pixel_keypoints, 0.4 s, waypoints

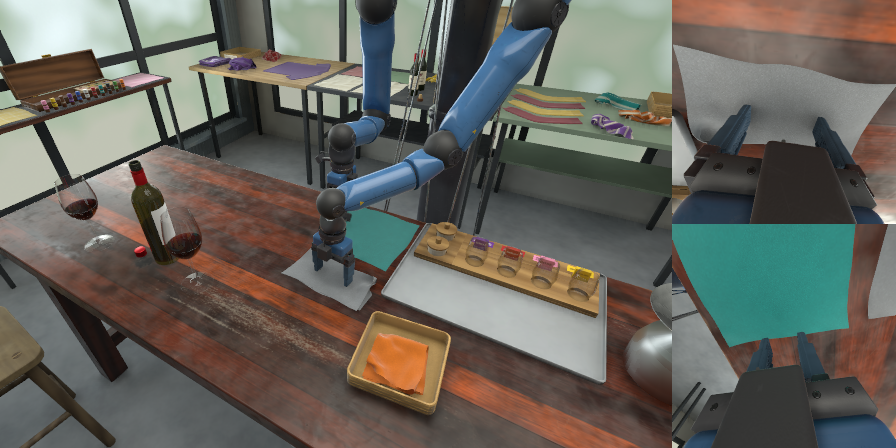R 19 -61 1176, 1 81 58, -52 50 -69, 38. L -8 133 1022, 1 81 59, -80 -34 48, 90. Base. Camera 724, -1 -81 -59

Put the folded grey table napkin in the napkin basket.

R505419500 L496522503 B500500500
